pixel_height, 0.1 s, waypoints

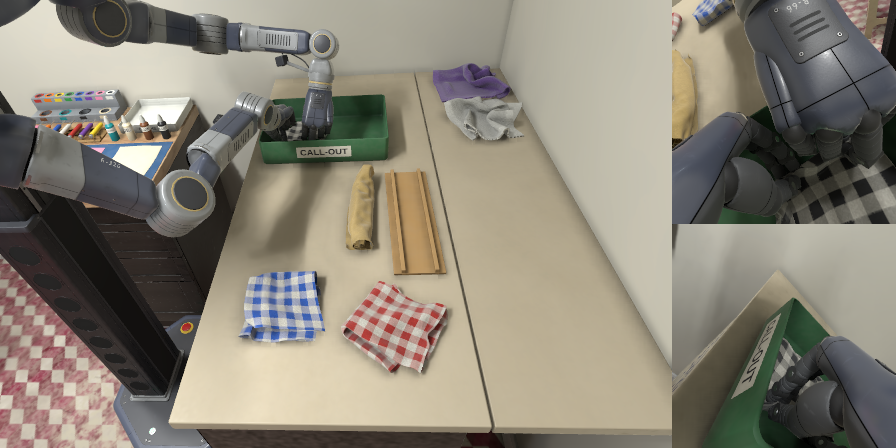R -188 607 963, 14 96 22, 2 -23 97, 0, tips 14 37 126, 24 48 125, 9 51 127, -11 43 56, -22 42 51. L -112 608 960, -16 96 21, 8 -20 98, 0, tips 18 -40 123, 24 -56 126, 6 -54 124, -10 -43 56, -22 -42 51. Base. Camera 641, -5 70 72, 100 7 0

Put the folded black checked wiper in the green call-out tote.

R281140031500500500500t503522492i497492497m497489494r500500500l501499501 L309139031499500499500t499486495i498509497m499507497r499500501l500500500 B500500500
